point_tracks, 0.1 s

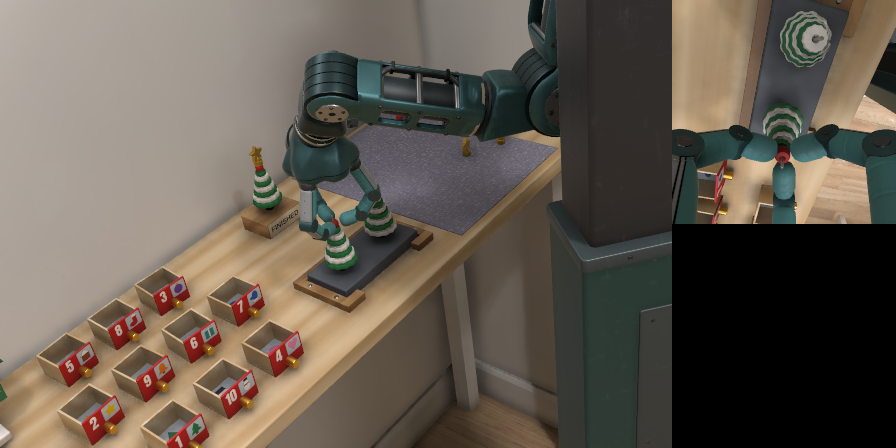R 0 4 1170, 18 81 55, 53 40 -75, 14, tips 0 -15 136, 13 8 136, -13 8 137. Base. Camera 1592, -17 -81 -55
0: (318.1, 149.6, 1.103)
1: (328.2, 221.2, 1.182)
2: (341.5, 231.3, 1.157)
3: (0.000, -0.015, 0.136)
4: (0.013, 0.008, 0.136)
5: (-0.013, 0.008, 0.137)
base: (0.000, 0.000, 0.000)

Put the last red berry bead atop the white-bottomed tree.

0: (316.7, 140.8, 1.099)
1: (326.7, 213.1, 1.179)
2: (340.4, 223.5, 1.152)
4: (0.014, 0.008, 0.137)
